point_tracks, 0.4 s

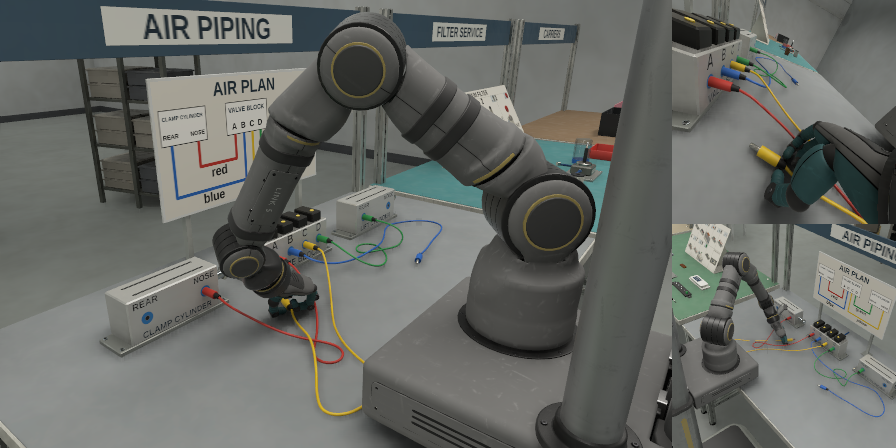R -77 154 877, -17 75 64, 90 -15 41, 10, tips 14 23 90, 14 55 91, 5 37 62. Base. Camera 450, 1 -94 -35
0: (299.1, 263.0, 0.801)
1: (282.3, 313.6, 0.871)
2: (298.4, 309.8, 0.884)
3: (0.014, 0.023, 0.090)
4: (0.014, 0.055, 0.091)
5: (0.005, 0.037, 0.062)
base: (0.000, 0.000, 0.000)

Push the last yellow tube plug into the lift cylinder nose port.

0: (299.1, 263.0, 0.801)
1: (284.7, 313.0, 0.873)
2: (296.0, 310.3, 0.882)
3: (0.014, 0.028, 0.090)
4: (0.015, 0.046, 0.092)
